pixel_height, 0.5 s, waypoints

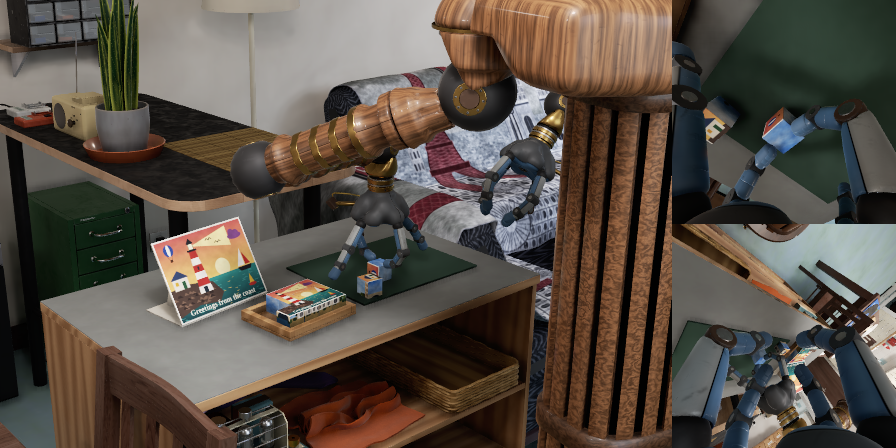R 359 676 2040, -52 76 -38, -65 -65 -40, 51, tips 0 -35 179, 35 0 179, 0 35 179, -36 0 179. L 100 815 2078, 0 100 0, -64 0 77, 34, tips 0 26 162, 136 0 166, 0 -27 162, -139 0 163. Base. Camera 857, 0 33 95, 100 0 0

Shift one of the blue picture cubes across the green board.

R498210181500500500499t500501500i501500500m500500500r500500500 L381240095500455500485t500495498i498500502m500507497r510500508 B500500500
